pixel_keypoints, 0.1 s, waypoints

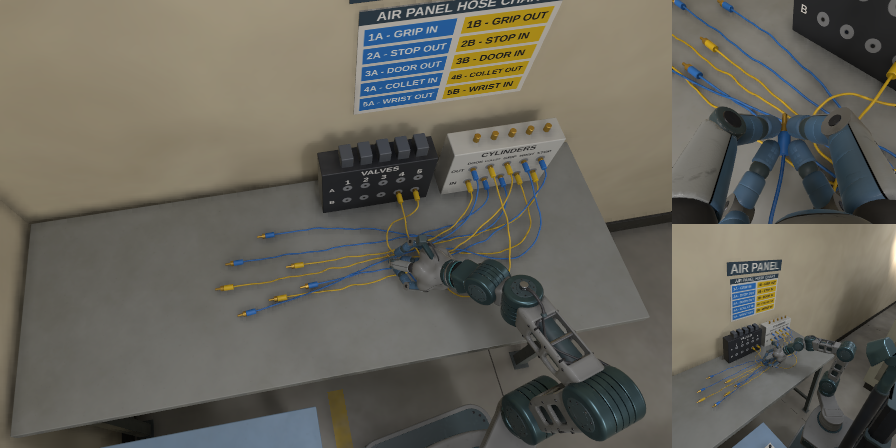R 154 88 1232, -57 -11 81, 82 2 58, 17, tips 0 -17 157, 17 0 158, 0 19 158, -19 0 158. Base. Camera 1226, 1 -45 -89

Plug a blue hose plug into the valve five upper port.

R600551500563534507571536499t500500500i500500500m500488495r511500495 B500500500
